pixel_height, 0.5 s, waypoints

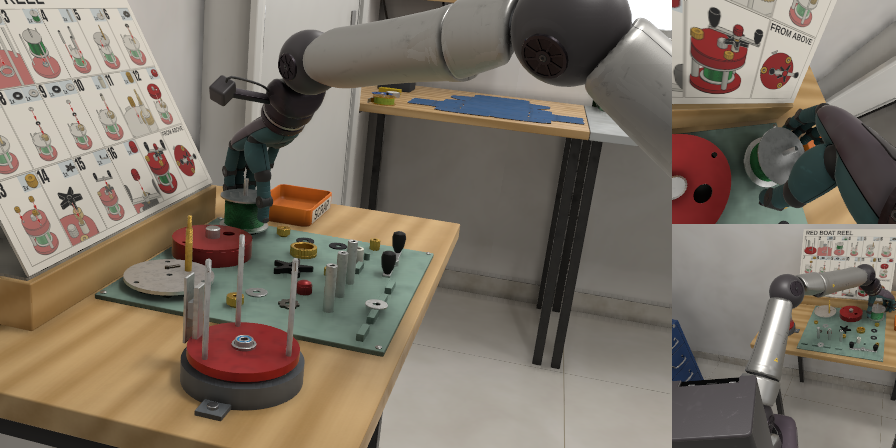R -97 298 1031, 0 100 0, -53 0 85, 75, tips 15 1 125, 21 91 126, 4 91 125, -13 92 122, -28 94 107. Base. Camera 339, 3 29 96, 100 -8 0

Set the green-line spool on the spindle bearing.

R247202041500500500475t500513499i500491500m500487500r500484500l500485502
